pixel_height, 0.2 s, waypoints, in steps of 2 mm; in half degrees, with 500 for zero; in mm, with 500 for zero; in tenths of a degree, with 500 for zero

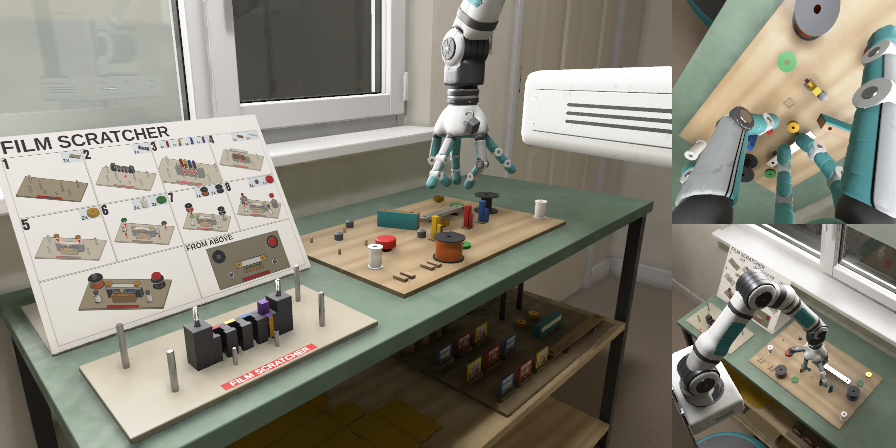R 243 221 996, 0 100 -1, -55 1 83, 31, tips 0 -24 147, 113 -37 129, 14 18 146, -14 19 146, -113 -36 129. Base. Camera 1103, -1 29 96, 100 2 0

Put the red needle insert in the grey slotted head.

R467193422501503500499t500500500i501500499m500500500r500499500l500500500 B500500500
